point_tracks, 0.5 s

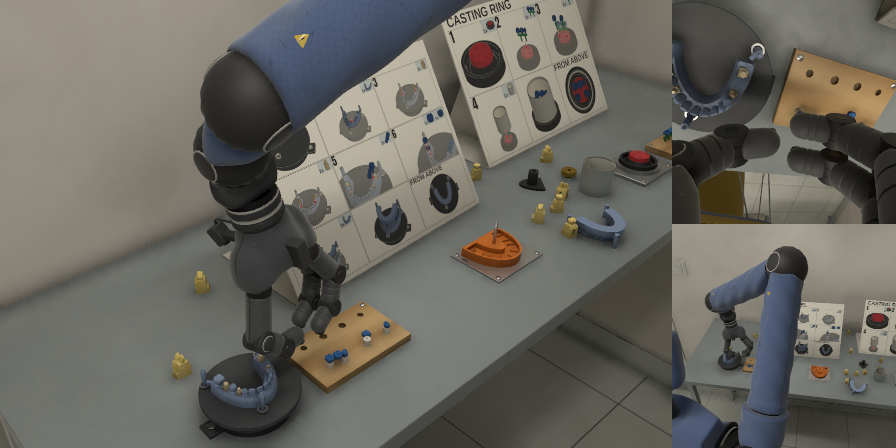R -38 132 865, 25 79 57, 56 -59 58, 6, tips 0 -15 159, 15 14 161, -15 14 160. Base. Camera 658, -1 -84 -54
0: (274.0, 256.6, 0.797)
1: (296.9, 339.8, 0.857)
2: (309.6, 325.1, 0.873)
3: (0.000, -0.015, 0.159)
4: (0.015, 0.014, 0.161)
5: (-0.015, 0.014, 0.160)
base: (0.000, 0.000, 0.000)

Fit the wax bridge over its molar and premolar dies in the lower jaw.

0: (314.9, 258.8, 0.805)
1: (326.4, 336.8, 0.874)
2: (328.6, 320.3, 0.893)
3: (0.000, -0.014, 0.159)
4: (0.015, 0.013, 0.161)
5: (-0.015, 0.013, 0.160)
